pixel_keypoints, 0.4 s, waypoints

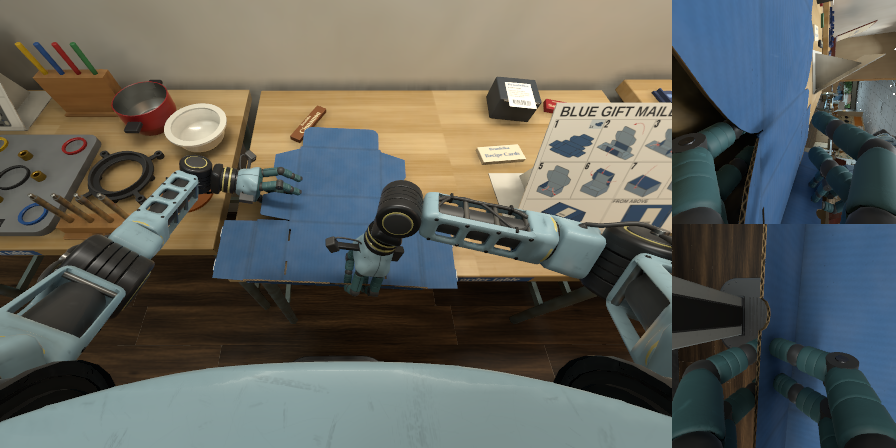R 41 117 595, -25 64 73, -5 -76 65, 0, tips 18 -17 128, 19 -5 124, -19 -3 126, -19 -15 130. L -106 -81 708, 94 13 30, 33 -38 -86, 47, tips 18 31 131, 19 -31 131, -19 -32 131, -19 31 131. Base. Head 0 60. Camera 632, 0 -49 -87

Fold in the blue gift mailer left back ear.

R539534499519591499518578499t500520490i500479484m500477482r500536476 L407437500459441505454458496t500500500i500500500m500500499r500500500 B500500500
